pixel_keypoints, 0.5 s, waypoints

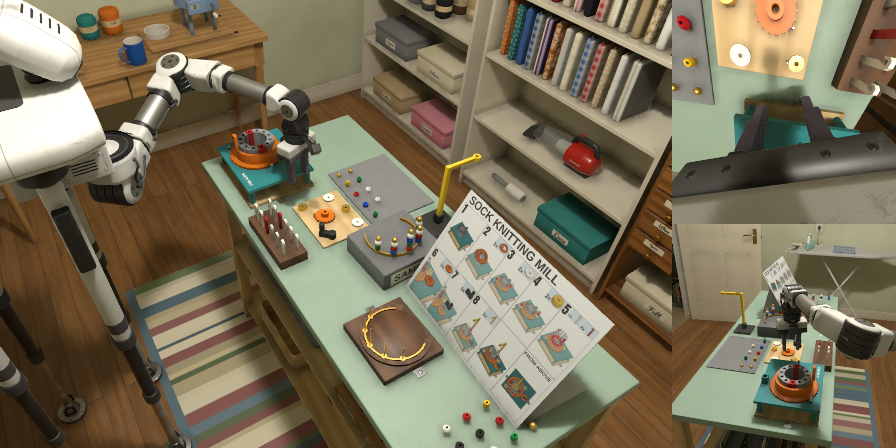R -106 -141 1557, 0 72 69, -60 55 -58, 43. Base. Camera 1083, 0 -72 -69

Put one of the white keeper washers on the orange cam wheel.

R491394527497434526486453525
